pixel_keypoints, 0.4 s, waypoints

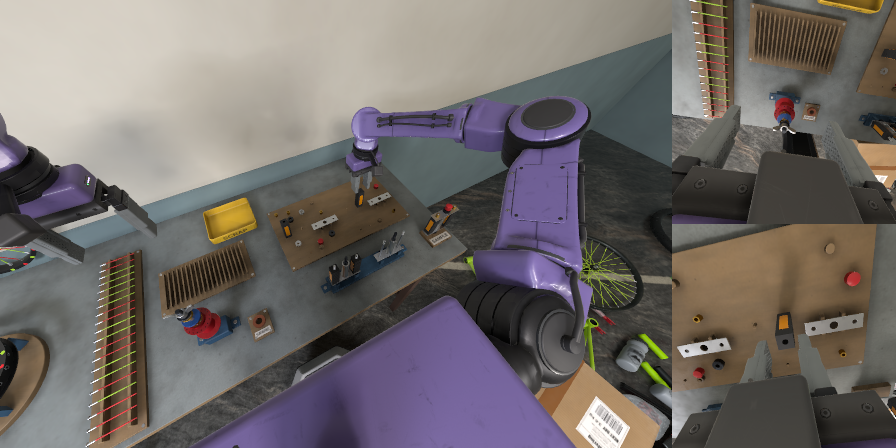R 80 -125 728, 0 59 81, 88 -38 28, 32. L -357 26 358, 0 58 82, 89 -37 26, 94. Base. Head -27 55. Camera 620, 0 -58 -82

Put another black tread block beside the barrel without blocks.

R526411544517457539529449539 L195443500 B500500500
